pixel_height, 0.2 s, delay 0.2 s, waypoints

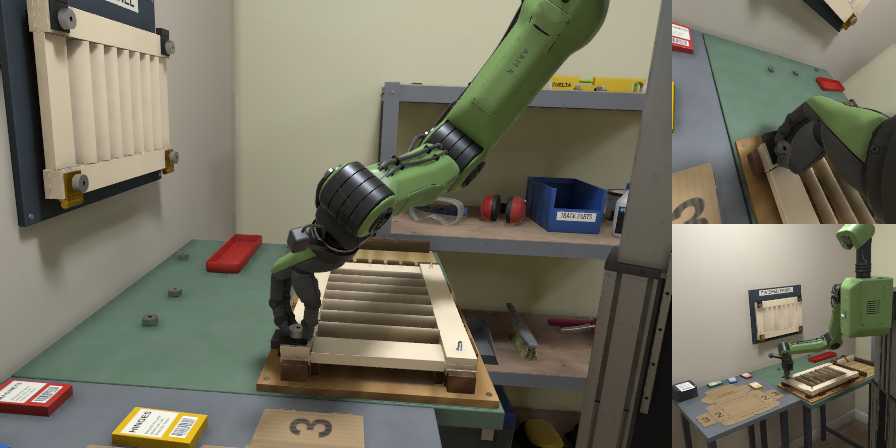R -43 303 650, 2 100 0, -62 1 79, 14, tips 8 30 123, 25 57 124, 8 62 125, -10 43 56. Base. Camera 364, 1 23 97, 100 -4 0

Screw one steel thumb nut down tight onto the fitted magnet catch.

R296328059500501500487t516532486i496487494m497482491r500499501 B500500500
